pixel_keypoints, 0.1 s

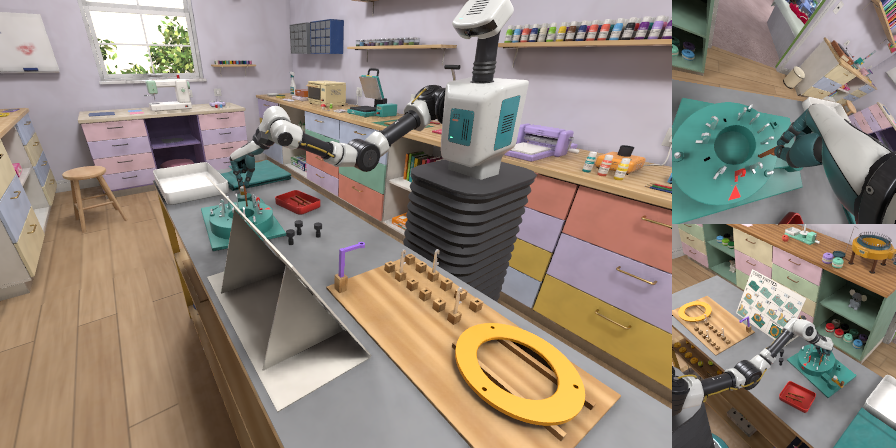R -296 -135 1040, -8 88 46, -100 -10 0, 0, tips 15 39 125, 16 54 126, 7 43 66, -10 41 59, -22 41 53. Base. Camera 504, 1 -89 -46

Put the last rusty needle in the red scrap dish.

R406376496411432496404431496t501508498i501492497m500500500r500500500l500500500 B500500500
